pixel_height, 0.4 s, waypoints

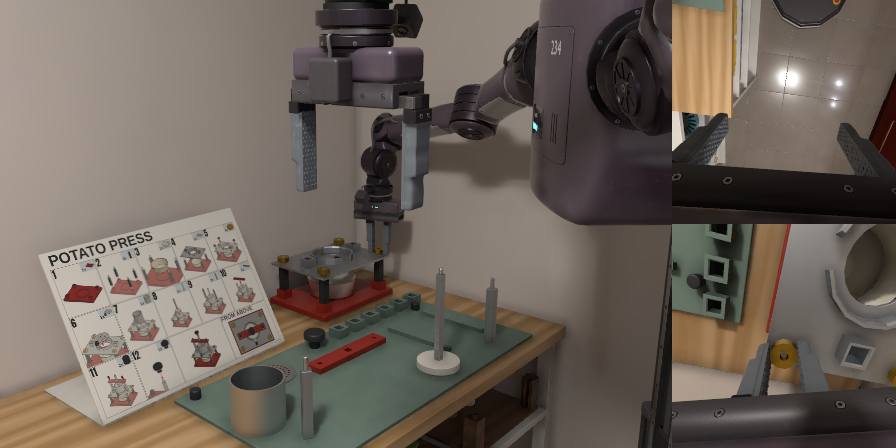R 97 494 1611, 1 100 1, -91 0 42, 26. L 17 132 621, 0 100 0, 77 0 -64, 110. Base. Camera 615, 0 26 97, 100 1 0

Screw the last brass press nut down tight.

R378248119499556501510 L355185483 B500500500
